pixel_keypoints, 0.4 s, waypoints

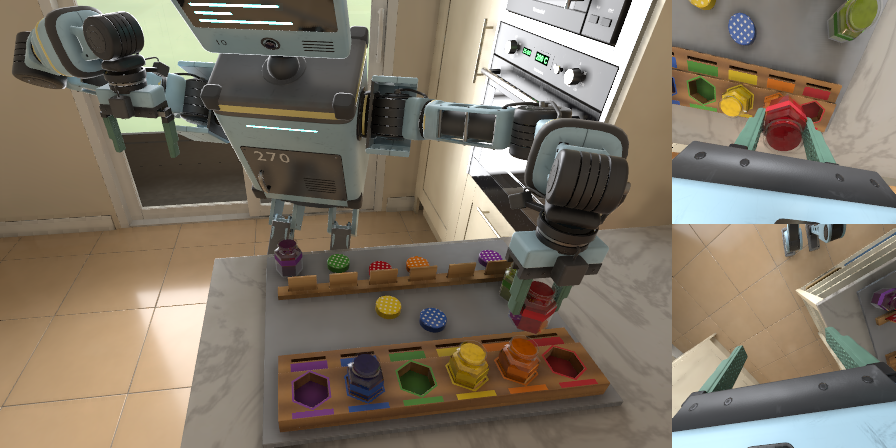R -381 -153 825, 0 82 58, 98 11 -16, 110. L 297 119 615, -1 82 58, 99 -5 9, 50. Base. Camera 608, 0 -82 -58

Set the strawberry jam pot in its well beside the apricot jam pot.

R294295500 L766579528756662524717668524 B500500500
